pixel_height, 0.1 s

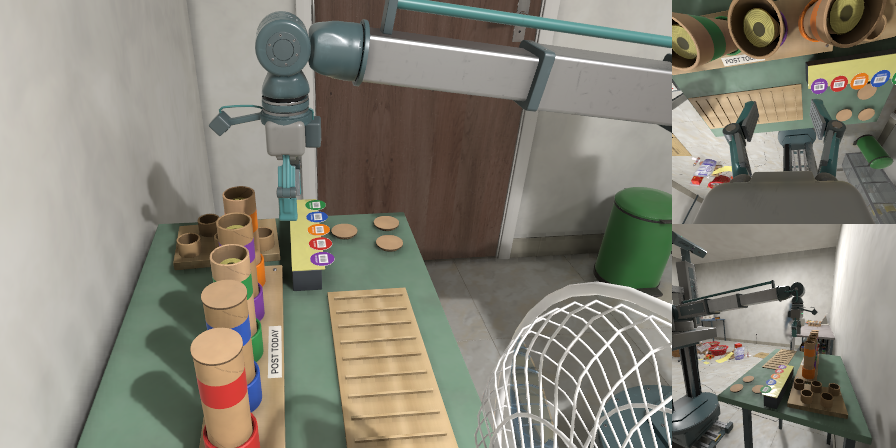R -69 384 708, 0 100 -1, 1 1 100, 67. Base. Camera 599, 0 51 86, 100 0 0

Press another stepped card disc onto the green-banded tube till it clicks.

R306195191500498500500 B500500500
